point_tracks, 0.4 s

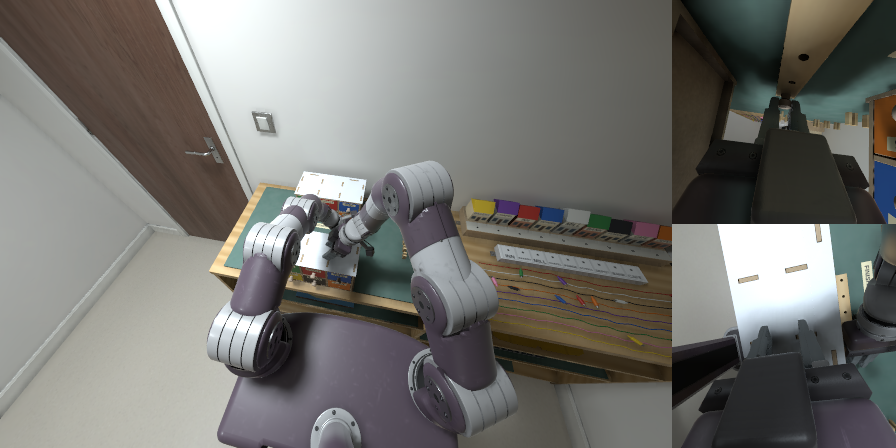R -26 94 791, -50 43 75, 20 -78 59, 40. L 101 71 973, 70 53 49, 20 -79 58, 16. Base. Camera 869, 0 -59 -81
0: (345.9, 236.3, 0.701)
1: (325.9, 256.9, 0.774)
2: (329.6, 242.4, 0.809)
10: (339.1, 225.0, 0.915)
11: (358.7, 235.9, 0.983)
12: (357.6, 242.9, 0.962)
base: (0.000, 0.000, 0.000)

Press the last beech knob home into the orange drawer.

0: (345.5, 238.2, 0.710)
1: (326.2, 258.6, 0.783)
2: (329.8, 244.1, 0.818)
10: (335.7, 218.5, 0.882)
11: (356.2, 231.5, 0.946)
12: (356.0, 235.3, 0.933)
